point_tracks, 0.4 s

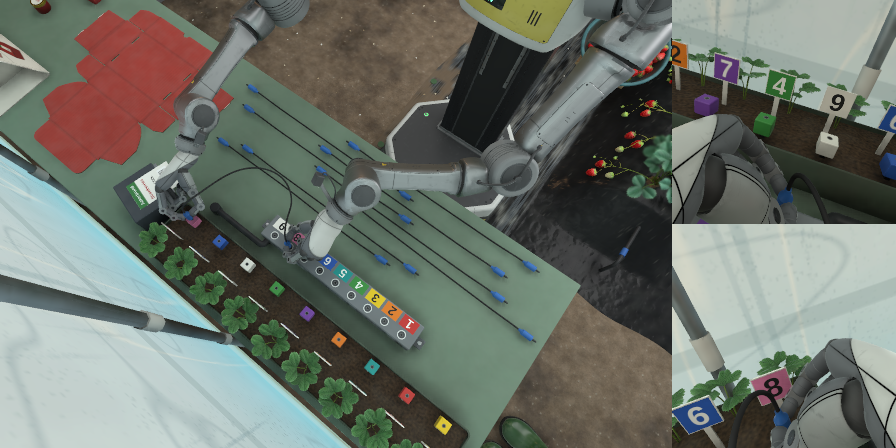R -337 -18 960, 30 88 36, -93 36 -10, 0, tips 18 41 123, 19 65 124, 7 48 68, -11 47 60. L -115 45 979, -69 11 71, 15 -94 29, 1, tips 18 -40 122, 19 -64 124, 7 -49 67, -11 -47 59. Base. Camera 1817, -3 -32 -95
0: (165.1, 166.5, 0.916)
1: (192.6, 213.7, 0.961)
2: (184.2, 216.8, 0.959)
3: (0.018, 0.041, 0.123)
4: (0.019, 0.065, 0.124)
5: (0.007, 0.048, 0.068)
6: (-0.011, 0.047, 0.060)
10: (320.2, 237.8, 0.893)
11: (286.8, 238.1, 0.982)
12: (285.2, 246.5, 0.976)
13: (0.018, -0.040, 0.122)
14: (0.019, -0.064, 0.124)
15: (0.007, -0.049, 0.067)
16: (-0.011, -0.047, 0.059)
base: (0.000, 0.000, 0.000)

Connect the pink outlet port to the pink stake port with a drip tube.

0: (167.3, 168.0, 0.925)
1: (194.4, 214.7, 0.969)
2: (186.0, 217.8, 0.967)
3: (0.022, 0.060, 0.115)
4: (0.022, 0.047, 0.114)
10: (320.6, 238.8, 0.902)
11: (287.4, 239.1, 0.990)
12: (285.8, 247.4, 0.984)
13: (0.020, -0.055, 0.116)
14: (0.021, -0.050, 0.117)
16: (-0.011, -0.047, 0.060)
